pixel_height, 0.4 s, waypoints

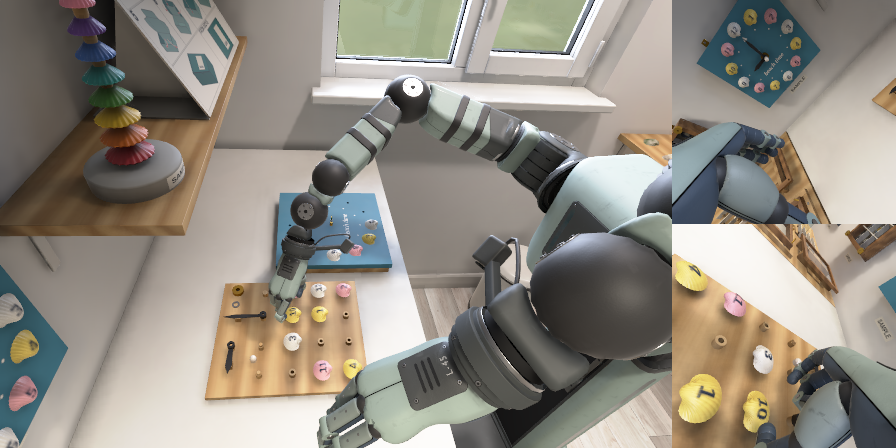R -47 622 433, 1 100 0, -41 0 -91, 30, tips 13 10 91, 13 68 91, 5 37 62, -8 34 55. L 65 338 124, 0 100 0, 98 0 19, 81, tips 13 10 103, 18 -89 104, 3 -89 105, -11 -90 102. Base. Camera 672, 4 67 74, 100 -7 0

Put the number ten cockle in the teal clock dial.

R291316016500498502501t500500500i501499500m500500499r500500500 L384418334 B500500500
